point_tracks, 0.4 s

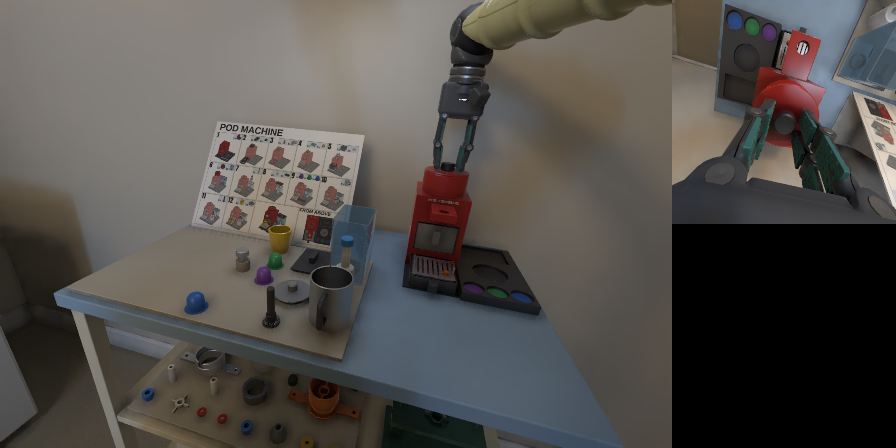R 240 -137 639, -6 91 40, -97 -15 21, 34. Camera 341, 7 -92 -38
0: (461.1, 97.2, 0.590)
1: (461.7, 159.9, 0.633)
2: (435.0, 157.1, 0.644)

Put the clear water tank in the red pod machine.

0: (460.9, 87.7, 0.583)
1: (465.5, 152.2, 0.624)
2: (431.0, 148.8, 0.639)
